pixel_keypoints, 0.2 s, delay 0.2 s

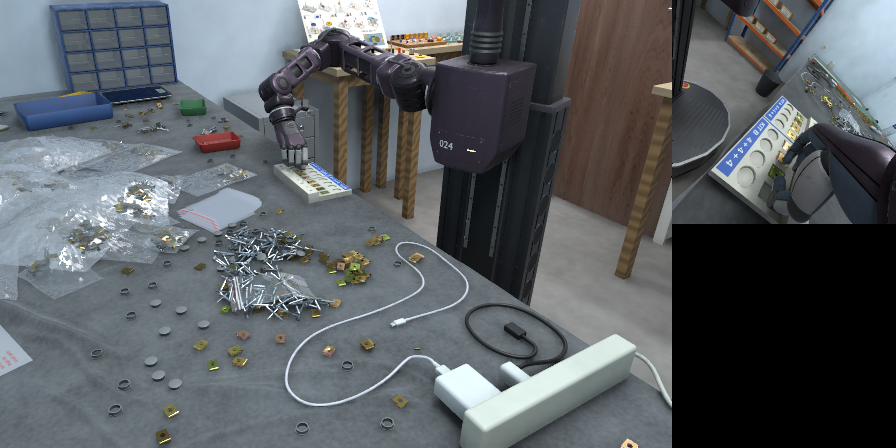R -94 -135 1352, -1 89 45, 46 40 -79, 9, tips 14 24 90, 15 54 92, 5 37 62, -8 34 55, -18 32 50. Base. Camera 512, 1 -89 -45

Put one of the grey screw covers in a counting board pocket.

R460324488459396486462399490t500500500i500500500m500500500r500500500l500500500 B500500500
